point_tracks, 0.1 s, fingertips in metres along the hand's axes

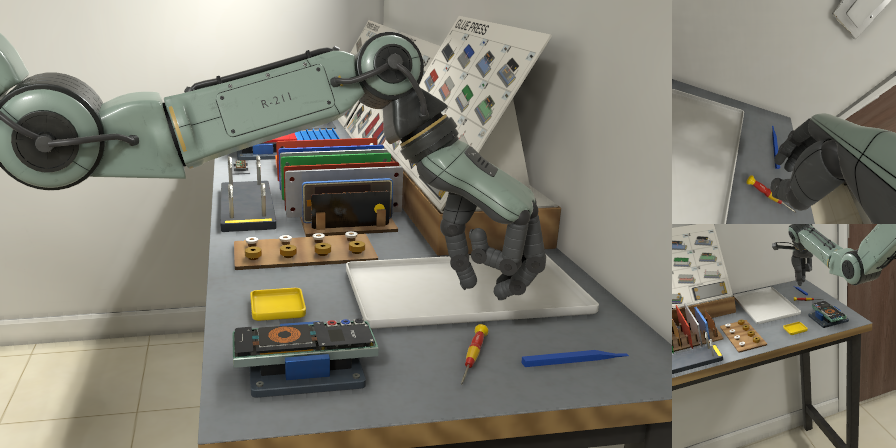R 173 62 788, 0 94 35, 93 13 -33, 20, tips 19 37 148, 31 76 149, 8 77 149, -14 49 79. Base. Camera 425, 0 -94 -35
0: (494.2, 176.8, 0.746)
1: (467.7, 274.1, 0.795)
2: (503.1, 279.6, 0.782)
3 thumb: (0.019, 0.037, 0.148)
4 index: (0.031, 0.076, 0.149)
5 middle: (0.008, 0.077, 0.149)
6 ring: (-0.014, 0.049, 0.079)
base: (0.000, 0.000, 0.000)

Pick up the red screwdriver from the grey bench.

0: (494.3, 177.8, 0.746)
1: (465.8, 274.7, 0.796)
2: (505.3, 280.8, 0.781)
3 thumb: (0.019, 0.034, 0.149)
4 index: (0.031, 0.078, 0.150)
5 middle: (0.008, 0.078, 0.150)
6 ring: (-0.014, 0.048, 0.080)
